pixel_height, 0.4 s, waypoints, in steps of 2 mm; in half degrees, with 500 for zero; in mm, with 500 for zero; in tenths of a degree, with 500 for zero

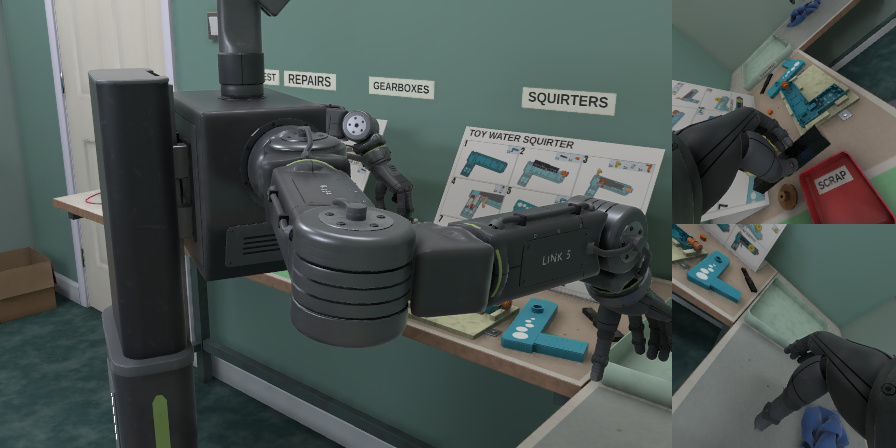R 330 385 727, 0 100 0, 80 0 60, 81, tips 13 -10 103, 18 89 104, 3 90 105, -11 90 102, -24 88 86. L 111 402 1372, -5 100 -1, -79 -3 61, 17, tips 12 -26 104, 19 -54 105, 5 -56 105, -8 -36 47, -18 -35 43. Base. Camera 1323, 0 29 96, 100 1 0

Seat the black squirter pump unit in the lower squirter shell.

R621359469 L407228456498555502485t502483495i499509497m500514493r500500500l500500500 B500500500
